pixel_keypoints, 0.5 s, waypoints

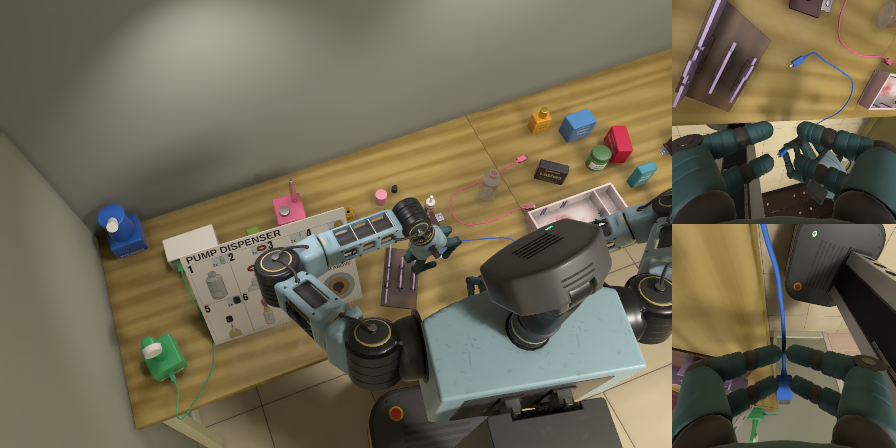R 351 205 1476, -41 56 72, 38 82 -43, 3, tips 19 -10 109, 19 10 109, -19 13 111, -19 -13 111. L 245 80 1431, 39 42 82, 81 -58 -8, 19, tips 19 18 108, 19 -17 108, -19 -17 108, -19 17 108. Base. Camera 1472, -3 -46 -89

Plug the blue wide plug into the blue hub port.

R667586500636616499640628499t500500500i500500500m500479480r500521480 L610500560619534558601531563t500500501i500499501m500499501r500501501 B500500500
